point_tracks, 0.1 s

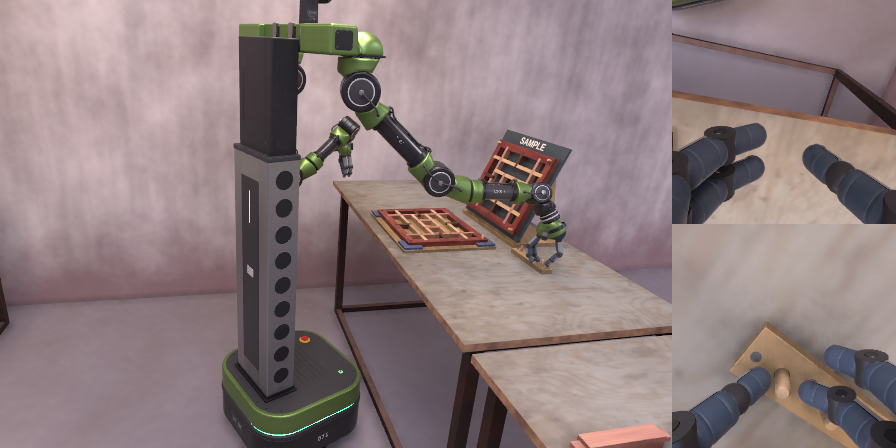R 708 124 1651, -8 92 39, -84 -27 47, 25, tips 0 -17 147, 12 34 147, -12 16 147. L 41 -234 2184, 5 90 44, -33 -40 85, 23, tips 0 21 145, 12 -20 147, -12 -19 146. Base. Camera 677, 5 -94 -34
0: (550.6, 227.3, 1.604)
1: (548.6, 261.3, 1.640)
2: (535.1, 257.3, 1.661)
3: (0.000, -0.017, 0.147)
4: (0.012, 0.034, 0.147)
5: (-0.012, 0.016, 0.147)
10: (342.9, 145.8, 2.131)
11: (342.4, 169.9, 2.203)
12: (345.7, 172.9, 2.166)
13: (0.000, 0.021, 0.145)
14: (0.012, -0.020, 0.147)
15: (-0.012, -0.019, 0.146)
base: (0.000, 0.000, 0.000)

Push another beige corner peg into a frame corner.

0: (550.7, 227.2, 1.604)
1: (547.3, 260.9, 1.642)
2: (536.4, 257.6, 1.659)
3: (0.000, -0.011, 0.146)
4: (0.012, 0.033, 0.147)
5: (-0.012, 0.011, 0.146)
10: (342.9, 145.8, 2.132)
11: (342.4, 170.0, 2.203)
12: (345.7, 172.9, 2.166)
13: (0.000, 0.021, 0.146)
14: (0.012, -0.019, 0.147)
